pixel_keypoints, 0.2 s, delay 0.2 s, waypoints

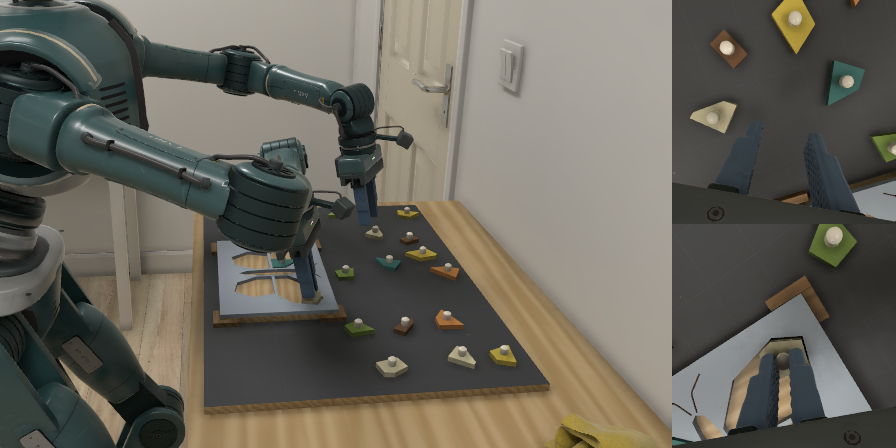R -42 99 1156, 17 92 35, -18 38 -91, 11. L 60 -17 1361, 15 94 31, -35 34 -87, 36. Base. Camera 571, 4 -93 -37

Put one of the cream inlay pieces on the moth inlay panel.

R459491500475588503471604497 L522391500 B500500500
